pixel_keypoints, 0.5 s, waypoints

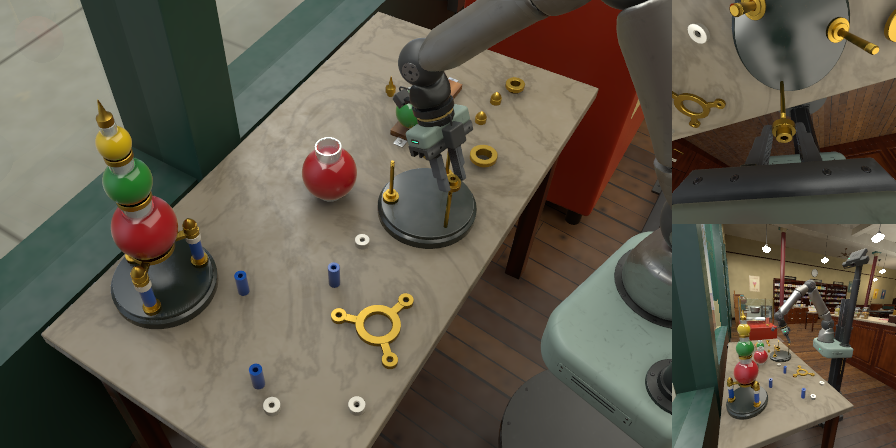R 205 -80 1262, 30 81 50, 74 -53 41, 31. Base. Camera 1085, -3 -64 -77

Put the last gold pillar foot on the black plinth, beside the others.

R596381540606470543614462533 B500500500
